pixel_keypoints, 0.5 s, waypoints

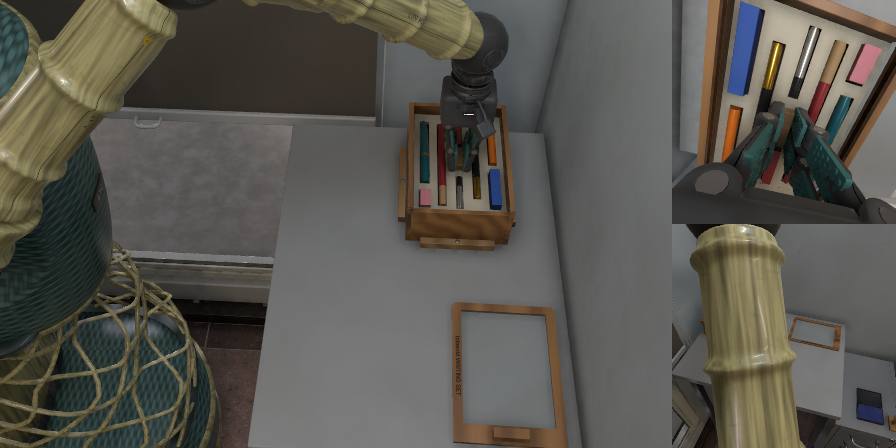R 203 -116 1347, 1 61 79, -100 -5 5, 11. Camera 1074, -1 -62 -78

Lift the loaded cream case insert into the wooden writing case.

R629318504627397504615397503
